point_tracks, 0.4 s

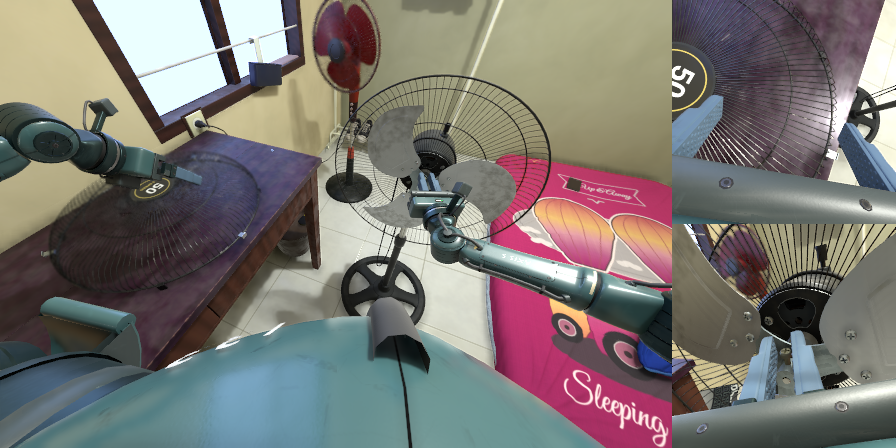R 235 -118 591, 5 -77 64, 100 3 -4, 15. L -367 -105 508, 15 8 99, 98 12 -15, 110. Base. Head 11 49. Camera 1245, 0 -66 -75
0: (435.9, 211.6, 0.514)
1: (418.4, 177.3, 0.591)
2: (432.0, 177.7, 0.590)
10: (110.9, 156.9, 0.390)
11: (196.6, 178.9, 0.498)
12: (146.2, 173.8, 0.518)
base: (0.000, 0.000, 0.000)
head: (0.200, 0.850)

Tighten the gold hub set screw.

0: (438.9, 212.0, 0.515)
1: (419.6, 178.0, 0.592)
2: (430.6, 177.9, 0.591)
10: (111.0, 156.9, 0.390)
11: (196.7, 178.9, 0.498)
12: (146.2, 173.8, 0.518)
head: (0.201, 0.847)
